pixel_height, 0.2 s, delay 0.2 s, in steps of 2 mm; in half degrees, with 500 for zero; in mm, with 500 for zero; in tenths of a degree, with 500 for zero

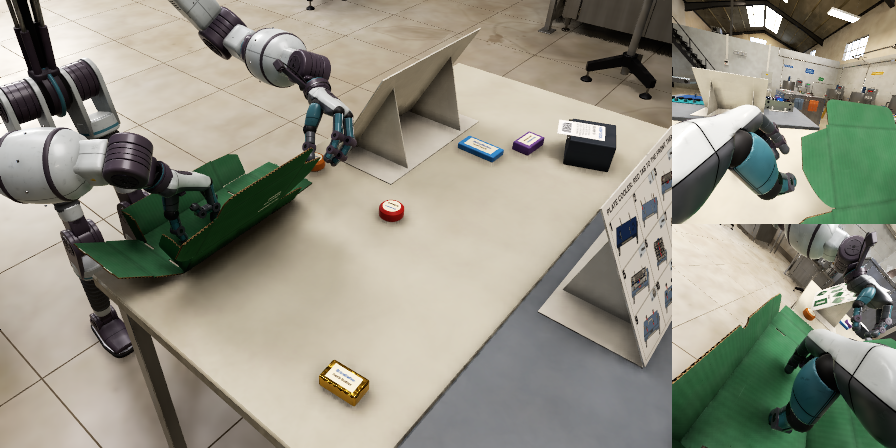R -307 795 972, 10 99 -7, 63 0 77, 44, tips 20 13 153, 21 101 154, 9 54 93. L -36 675 1067, -21 67 -71, -79 31 53, 35, tips 22 -30 153, 30 -86 155, 6 -86 154. Base. Camera 1618, 0 63 77, 100 0 0

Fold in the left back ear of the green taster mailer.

R198229404500500501500t501501500i501502500m500500499 L325187430489472538500t500500500i500500500m500501500 B500500500
